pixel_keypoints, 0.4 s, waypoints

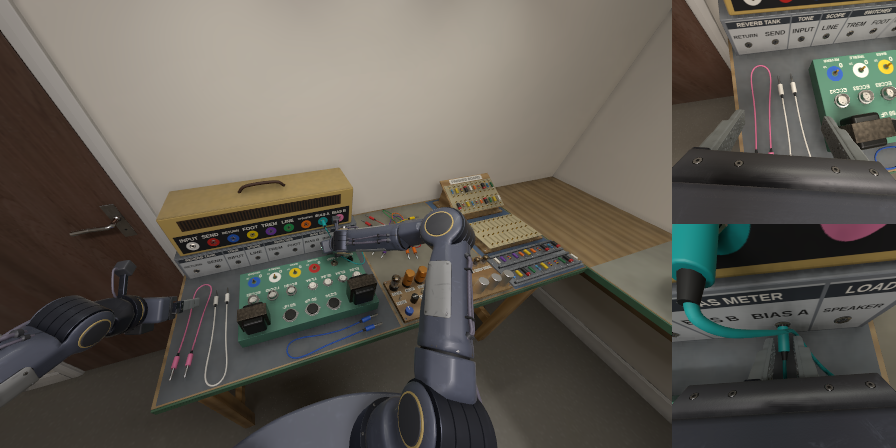R -18 94 929, -19 17 97, 96 -19 23, 23. L -409 200 564, -2 21 98, 100 -3 3, 95. Base. Head -16 41. Camera 726, 0 -75 -66

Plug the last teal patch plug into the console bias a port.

R500528500493533502497531497 L297629499 B500500500 E501500
